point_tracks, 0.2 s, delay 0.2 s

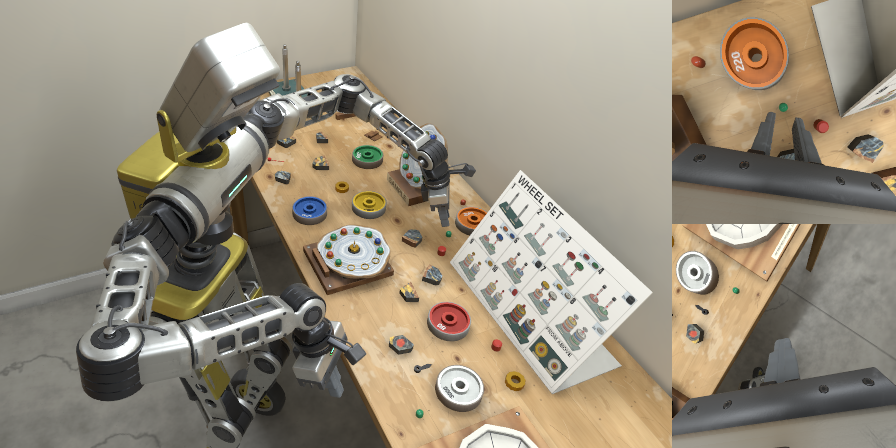R -1 296 1044, 26 79 56, -37 62 -70, 0. L 294 -16 1568, 27 75 61, -15 66 -74, 25. Base. Camera 1088, 2 -75 -66
0: (316.2, 343.0, 0.977)
1: (336.7, 383.5, 1.051)
2: (332.6, 392.5, 1.037)
10: (436.7, 182.0, 1.495)
11: (444.0, 222.6, 1.552)
12: (444.1, 211.7, 1.585)
base: (0.000, 0.000, 0.000)

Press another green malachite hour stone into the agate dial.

0: (316.2, 343.1, 0.977)
1: (336.7, 383.5, 1.051)
2: (332.6, 392.6, 1.037)
10: (437.4, 183.6, 1.498)
11: (444.7, 224.0, 1.555)
12: (444.9, 213.1, 1.588)
